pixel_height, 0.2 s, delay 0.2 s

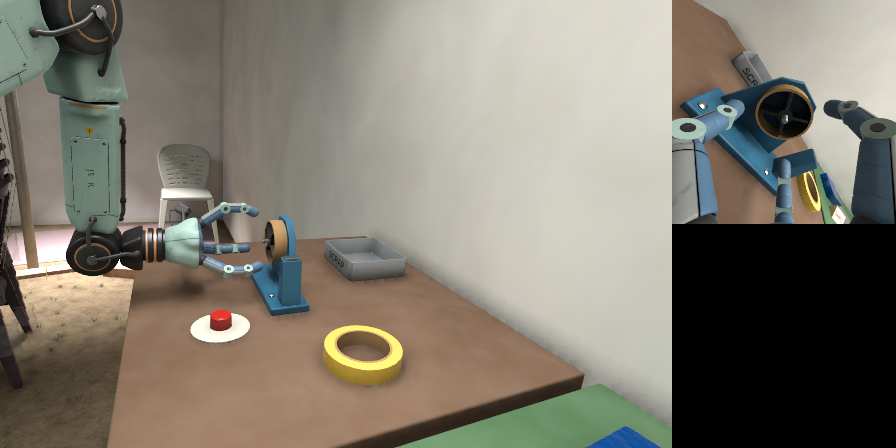R -147 233 703, 91 3 42, 38 -49 -79, 100, tips 0 -58 147, 50 29 146, -50 29 146. Base. Camera 327, 2 25 97, 100 -8 0

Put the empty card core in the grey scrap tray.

R250241094501501497501t500500500i500500500m499500500
